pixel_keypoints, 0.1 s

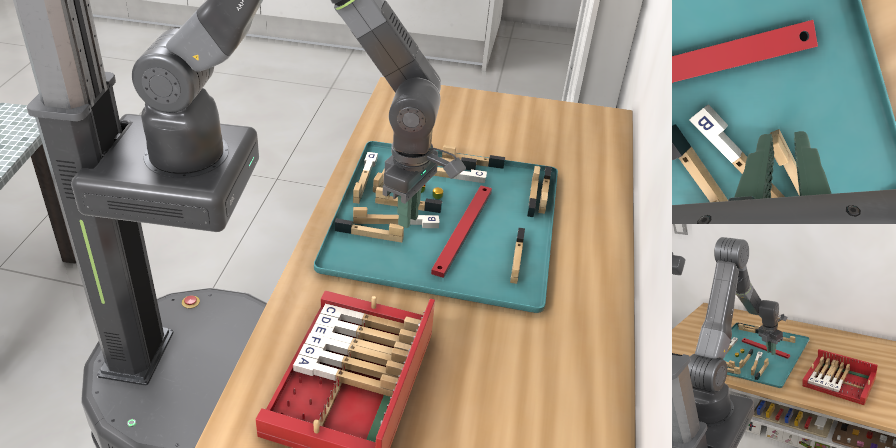R 131 -14 1422, 1 78 63, -57 52 -64, 17. Base. Camera 965, -1 -78 -63

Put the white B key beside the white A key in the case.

R575394524574466524570484521 B500500500
